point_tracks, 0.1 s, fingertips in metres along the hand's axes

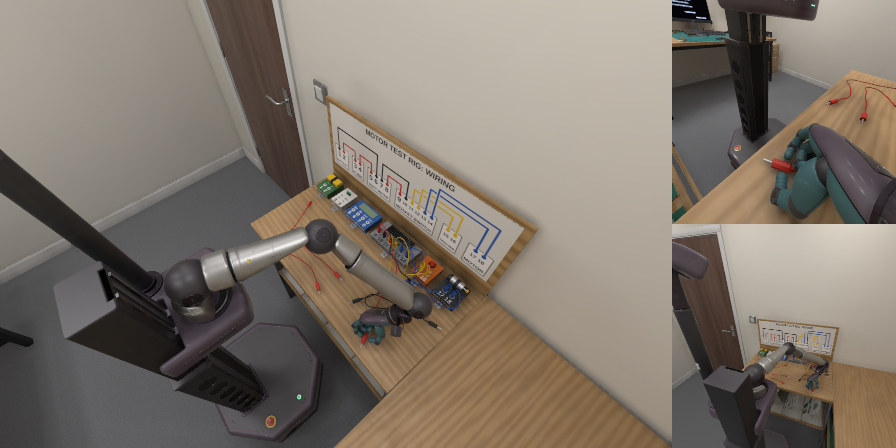R 96 380 1006, -19 87 45, -87 -36 34, 10, tips 17 29 107, 17 65 108, 6 43 74, -10 40 66, -21 39 60. Base. Camera 1862, -7 -60 -80
0: (373.2, 311.5, 0.952)
1: (368.4, 340.7, 1.001)
2: (360.2, 336.3, 1.011)
3 thumb: (0.017, 0.029, 0.107)
4 index: (0.017, 0.065, 0.108)
5 middle: (0.006, 0.043, 0.074)
6 ring: (-0.010, 0.040, 0.066)
7 little: (-0.021, 0.039, 0.060)
base: (0.000, 0.000, 0.000)

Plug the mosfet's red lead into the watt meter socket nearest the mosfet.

0: (373.0, 312.6, 0.958)
1: (368.3, 341.7, 1.007)
2: (360.1, 337.2, 1.018)
